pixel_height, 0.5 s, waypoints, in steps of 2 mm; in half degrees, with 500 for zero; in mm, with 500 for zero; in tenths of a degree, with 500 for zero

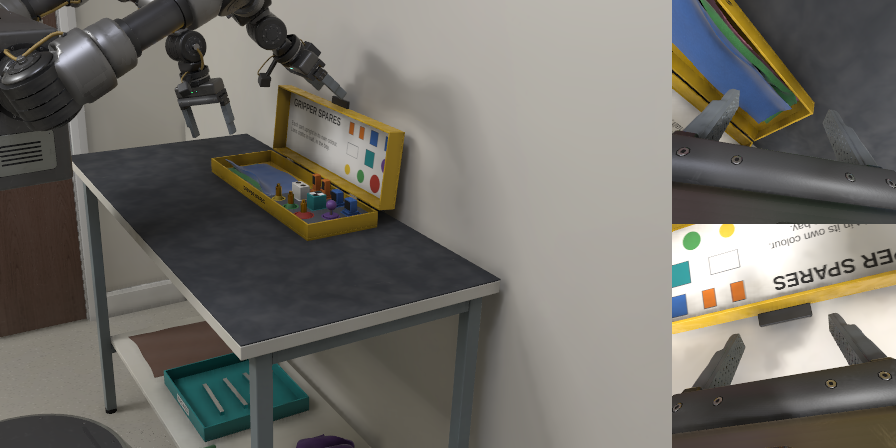R -9 390 1846, 64 67 37, -50 0 87, 95. L -285 509 1906, 25 96 8, -89 20 40, 95. Base. Camera 1436, 1 36 93, 100 -2 0

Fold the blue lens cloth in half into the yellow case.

R328087523 L228137455507538510512 B500500500
